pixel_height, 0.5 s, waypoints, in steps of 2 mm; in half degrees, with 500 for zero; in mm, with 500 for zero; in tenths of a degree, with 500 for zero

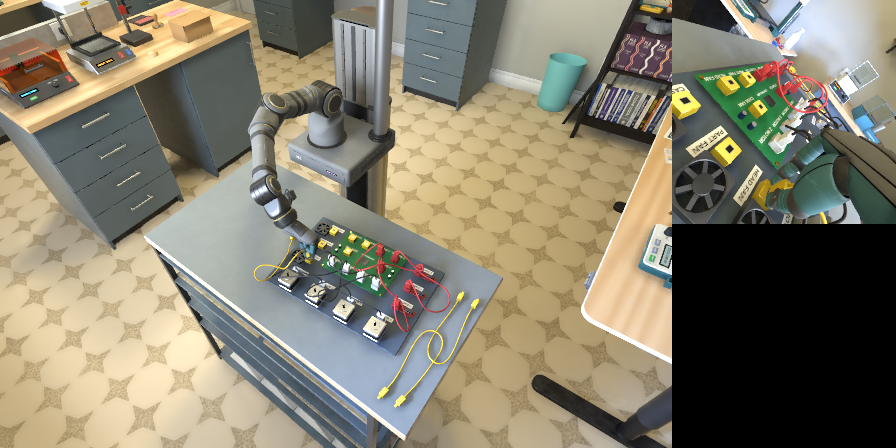R -115 865 693, 1 100 -8, 82 -6 -57, 0, tips 9 30 105, 14 47 106, 6 37 53. Base. Camera 1758, -4 73 68, 100 5 0

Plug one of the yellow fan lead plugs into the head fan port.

R309255443501498500500t506525490i504476489m500500500 B500500500
